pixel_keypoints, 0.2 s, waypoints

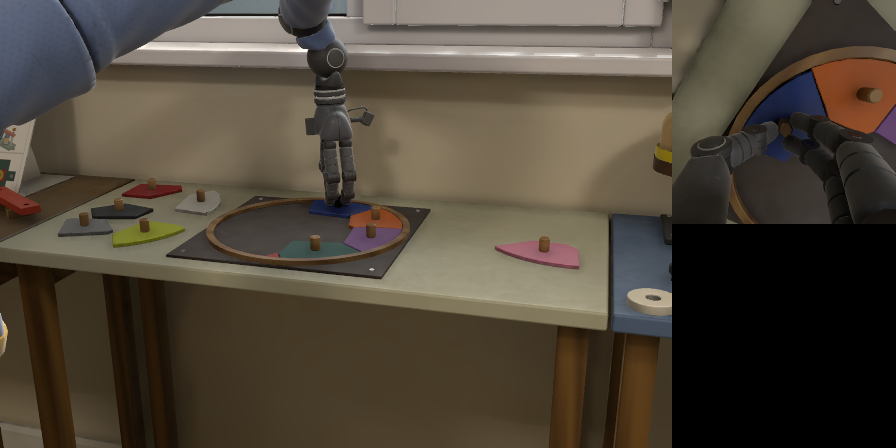R -1 -59 1559, 6 96 28, 26 26 -93, 8, tips 0 -18 177, 15 16 179, -15 9 177. Base. Camera 455, -2 -95 -31

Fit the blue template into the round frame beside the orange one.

R495363500496450503502456497t500494500i500506500m500509501 B500500500
